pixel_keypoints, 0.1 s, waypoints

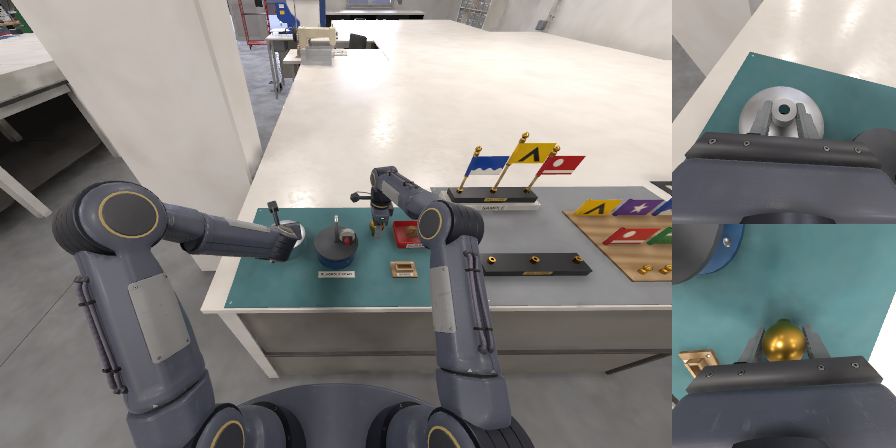R 148 19 879, 0 71 70, -1 -70 71, 53. L -177 11 795, -18 -17 97, 98 -15 15, 33. Base. Head 0 45. Camera 665, 0 -71 -71

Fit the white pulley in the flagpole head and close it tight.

R552446416549498428545480422 L441482401447474413441475420 B500500500 E501500
